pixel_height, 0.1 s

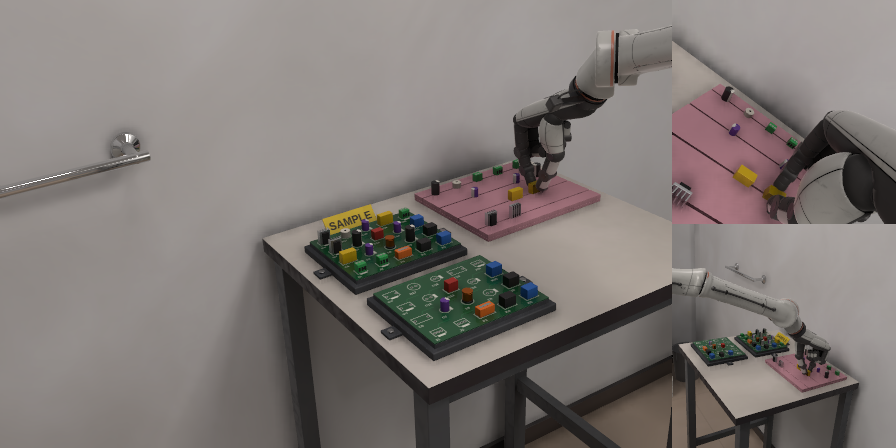R 324 614 1379, -3 100 4, -49 -5 87, 0, tips 22 54 176, 24 81 178, 9 64 89, -14 60 80, -31 59 73. Base. Camera 654, -4 44 90, 100 8 0

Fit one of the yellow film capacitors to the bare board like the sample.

R536174047500500500500t502516494i502485495m500500500r500500500l501499500 B500500500
